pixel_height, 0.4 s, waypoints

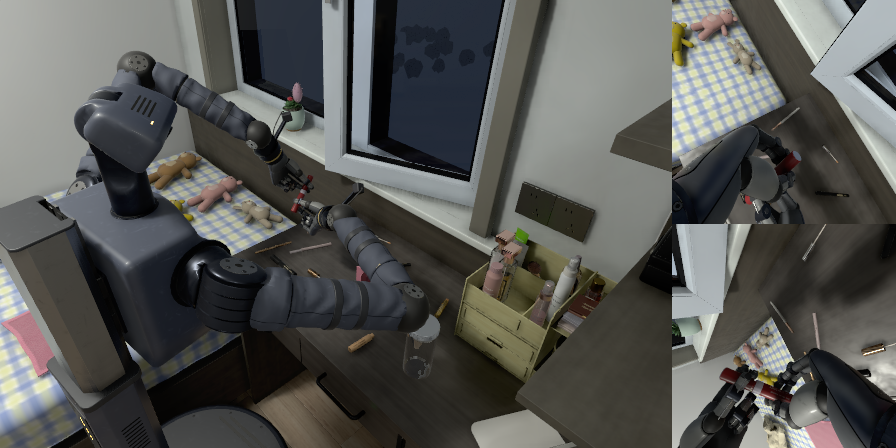R -104 689 1077, -78 -8 62, 23 88 40, 12, tips 14 31 124, 24 57 126, 7 58 125, -10 43 56, -22 42 51. L -80 657 1121, 76 61 -21, 32 -63 -71, 3, tips 16 -37 123, 23 -54 123, 6 -56 124, -10 -43 56, -22 -42 51. Base. Camera 880, 0 57 82, 100 0 0

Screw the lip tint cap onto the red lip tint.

R299204191500500500488t505517495i499492496m499492497r500500500l501499501 L308186224496504495497t499491497i499505499m499505497r500501501l501501501 B500500500
